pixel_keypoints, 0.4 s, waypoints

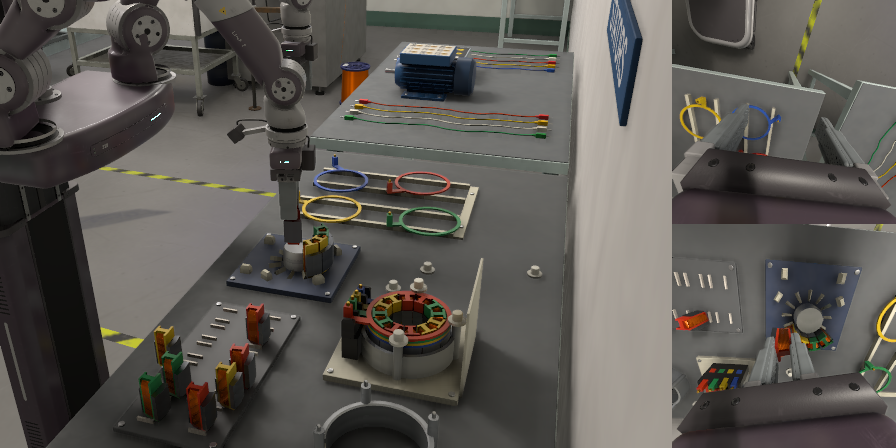R -80 -27 1238, 0 89 46, 4 -46 89, 21. L -90 -320 1712, 0 89 46, 30 -44 85, 94. Base. Camera 687, -1 -89 -46

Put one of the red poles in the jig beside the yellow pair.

R452398512453499515455487507 L460225500 B500500500
